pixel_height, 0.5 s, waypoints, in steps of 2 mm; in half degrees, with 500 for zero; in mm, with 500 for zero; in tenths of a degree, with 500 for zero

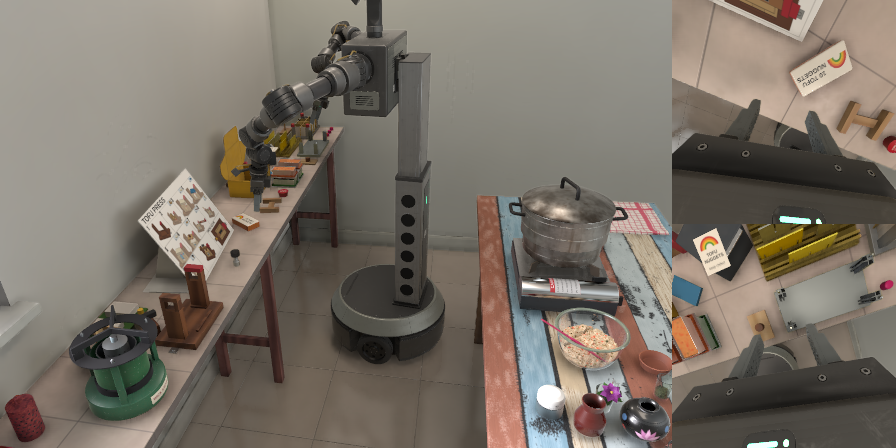R -143 791 2642, -32 94 11, 32 0 95, 60. L -336 874 1852, -13 99 1, -2 -2 100, 64. Base. Camera 1794, -2 46 89, 100 4 0

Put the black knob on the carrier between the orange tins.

R314118502 L239230459499488487500 B500500500
